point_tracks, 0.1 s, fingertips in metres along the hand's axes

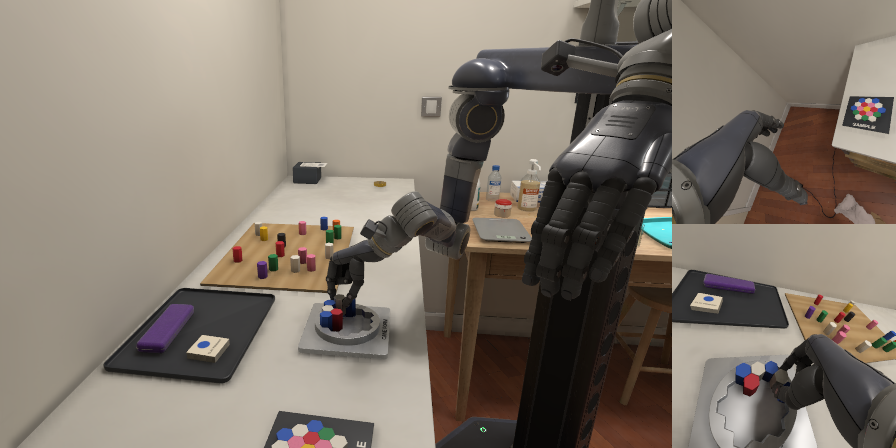R 9 154 934, -21 97 12, -77 -24 59, 8, tips 15 30 124, 15 62 125, 7 45 63, -10 42 56, -22 42 51. L 215 29 407, 1 94 35, 79 -22 58, 96, tips 15 12 123, 21 -106 124, 4 -106 125, -13 -107 122, -28 -104 102. Base. Camera 522, -1 -94 -34
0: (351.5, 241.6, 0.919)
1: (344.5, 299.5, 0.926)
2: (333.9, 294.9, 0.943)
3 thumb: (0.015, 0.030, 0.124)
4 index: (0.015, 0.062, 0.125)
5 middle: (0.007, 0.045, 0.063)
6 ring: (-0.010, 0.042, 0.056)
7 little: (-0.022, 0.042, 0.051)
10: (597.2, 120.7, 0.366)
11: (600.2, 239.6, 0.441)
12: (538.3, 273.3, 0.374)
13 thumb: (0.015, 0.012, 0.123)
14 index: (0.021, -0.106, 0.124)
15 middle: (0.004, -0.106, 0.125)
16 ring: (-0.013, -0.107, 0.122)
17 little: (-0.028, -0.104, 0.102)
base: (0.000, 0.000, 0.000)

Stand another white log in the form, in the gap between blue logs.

0: (351.4, 243.7, 0.921)
1: (342.8, 300.8, 0.930)
2: (335.3, 297.5, 0.942)
3 thumb: (0.015, 0.040, 0.122)
4 index: (0.017, 0.051, 0.122)
6 ring: (-0.011, 0.042, 0.056)
7 little: (-0.022, 0.042, 0.050)
10: (597.3, 120.6, 0.366)
11: (600.2, 239.6, 0.441)
12: (538.3, 273.2, 0.374)
